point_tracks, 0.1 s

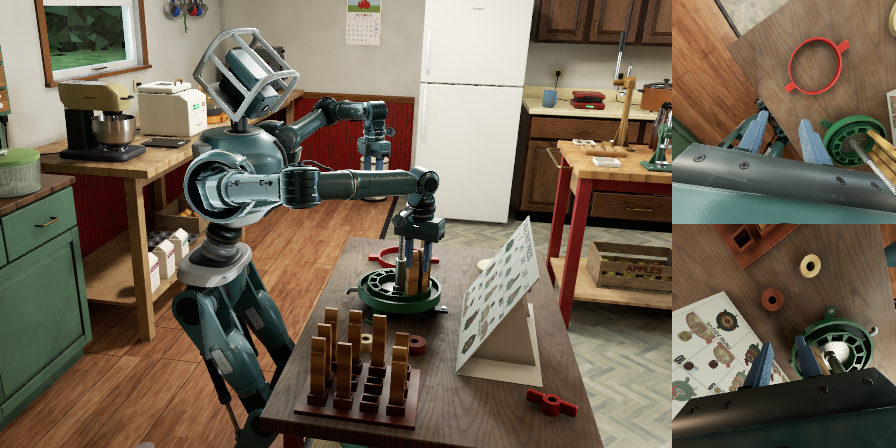R 197 97 1485, -1 94 35, -87 -18 46, 32. L 118 -150 1958, -2 94 33, 59 28 -76, 44. Base. Camera 799, 2 -94 -34
0: (419.2, 216.4, 1.443)
1: (426.6, 265.3, 1.473)
2: (406.6, 260.8, 1.497)
10: (373.2, 138.8, 1.918)
11: (378.2, 178.2, 1.934)
12: (365.6, 173.8, 1.982)
base: (0.000, 0.000, 0.000)

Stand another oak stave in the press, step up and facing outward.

0: (417.1, 226.3, 1.391)
1: (423.2, 277.8, 1.416)
2: (405.2, 271.2, 1.449)
10: (373.2, 138.8, 1.918)
11: (378.3, 178.2, 1.934)
12: (365.6, 173.8, 1.982)
